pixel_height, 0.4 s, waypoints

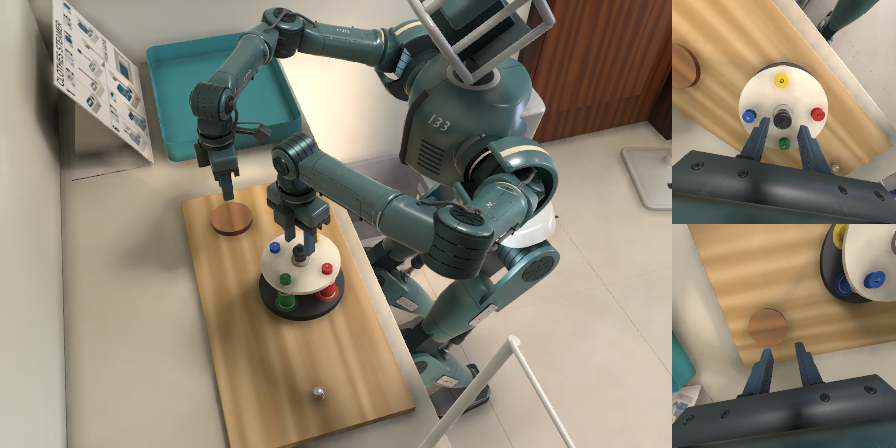R -218 891 918, -1 100 0, 32 0 -95, 31. L -66 890 775, -1 100 0, 74 1 -67, 40. Base. Camera 1045, 0 74 68, 100 0 0

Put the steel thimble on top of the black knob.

R225187154 L304268165500500500500 B500500500
